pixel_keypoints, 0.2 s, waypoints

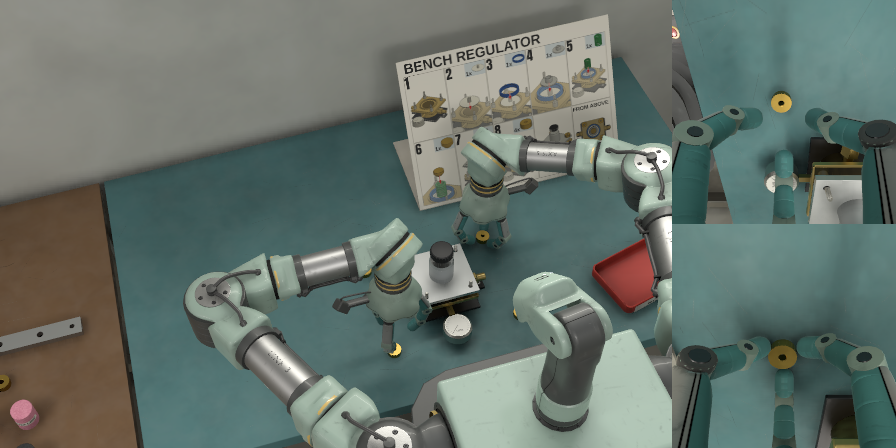R 280 22 1874, 7 61 79, -25 78 -58, 28, tips 0 -22 145, 19 11 145, -19 11 145. L 103 182 1691, 7 61 79, -71 -53 47, 44, tips 0 30 146, 26 -15 147, -26 -15 147. Base. Camera 1523, -7 -61 -79

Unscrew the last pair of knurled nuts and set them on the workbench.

R647457500646499501642532499t500500500i500500500m500499500 L566546478553591481583626478t500504500i503498500m496498500 B500500500
